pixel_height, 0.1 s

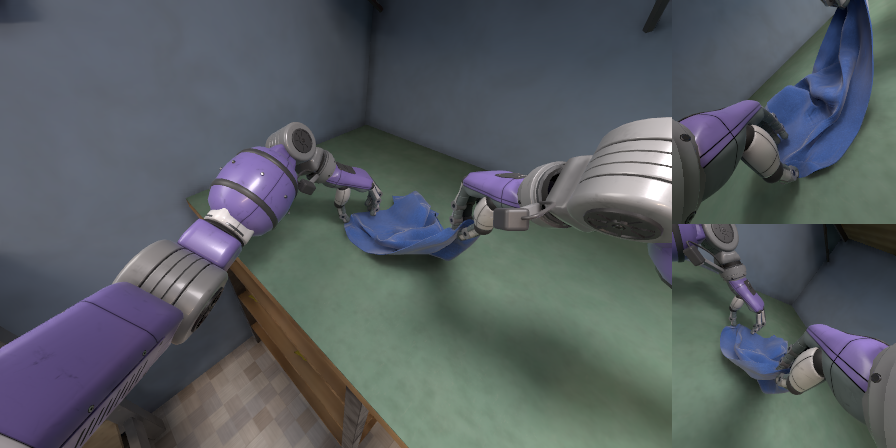R 196 283 300, -2 99 17, -10 -17 98, 0, tips 15 42 123, 21 55 125, 4 52 124, -12 49 122. L 53 390 468, 15 99 5, -94 16 -29, 47, tips 15 -16 125, 21 -78 125, 4 -78 126, -12 -79 122. Base. Head 5 42. Camera 410, 0 67 74, 100 0 0

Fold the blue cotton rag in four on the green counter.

R461216149498498500500t501513495i499491497m500498499r500500500 L358214017500500500500t499499500i500500500m500501500r500500500
